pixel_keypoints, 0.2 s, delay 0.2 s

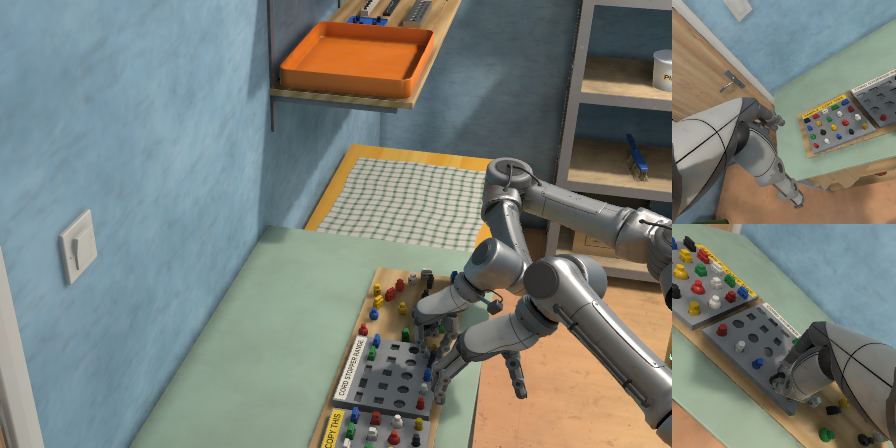R 191 255 1758, 0 87 50, -100 -2 4, 2, tips 16 36 134, 17 61 136, 7 48 68, -11 46 60. L 219 248 1339, 0 87 50, 100 1 -2, 104, tips 9 10 133, 25 -112 135, 6 -113 135, -11 -113 131. Base. Camera 1164, 1 -86 -50

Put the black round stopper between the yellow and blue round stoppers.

R598618502598692502590692502t501511497i502489496m500499501r500500500 L649646500 B500500500
